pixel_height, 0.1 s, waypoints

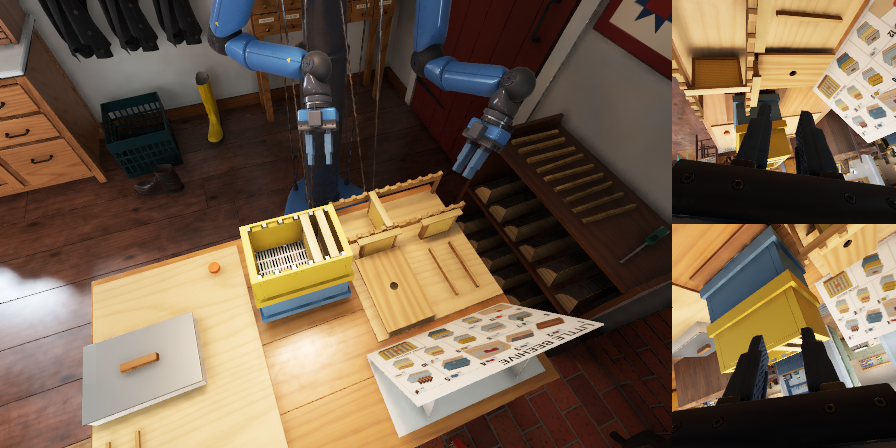R -18 634 616, 5 66 -75, 98 -18 -9, 35. L 349 637 596, -39 77 -49, 40 -34 -85, 27. Base. Camera 921, 3 83 55, 100 -4 0

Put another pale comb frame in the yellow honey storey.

R318160286500500499500 L462170284501500500500 B519542462
